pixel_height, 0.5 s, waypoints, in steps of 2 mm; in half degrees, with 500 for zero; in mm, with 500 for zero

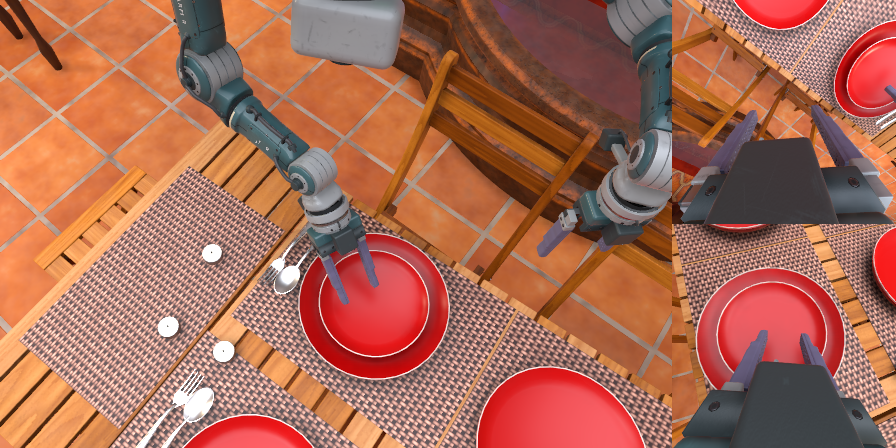R 37 848 278, 32 79 -53, -86 0 -51, 48. L 345 695 291, 0 100 0, -100 0 -10, 80. Camera 1636, 0 91 42, 100 0 0

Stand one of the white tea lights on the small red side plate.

R251254393500538501505 L574245471500500500500
